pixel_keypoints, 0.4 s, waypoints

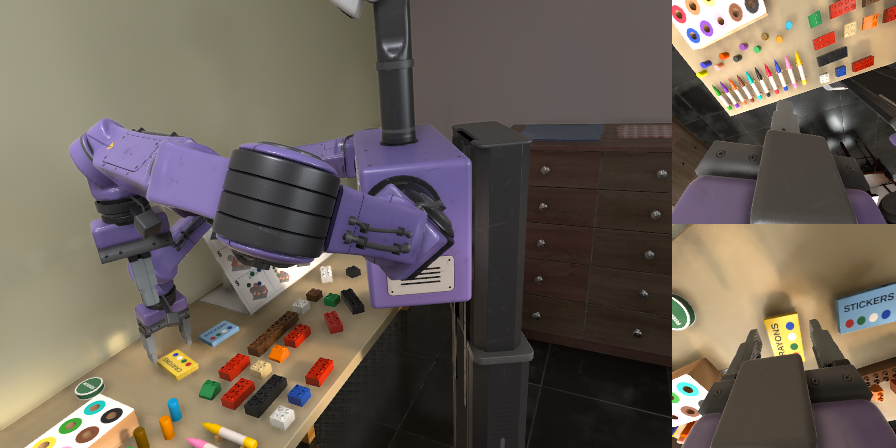R -368 271 1034, 0 89 45, 70 -32 64, 70. L -273 103 685, 10 93 36, 87 -26 43, 0. Base. Camera 624, -10 -93 -36

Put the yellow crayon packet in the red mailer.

R333637490322718489359687491 L293490500322599502305607499 B500500500
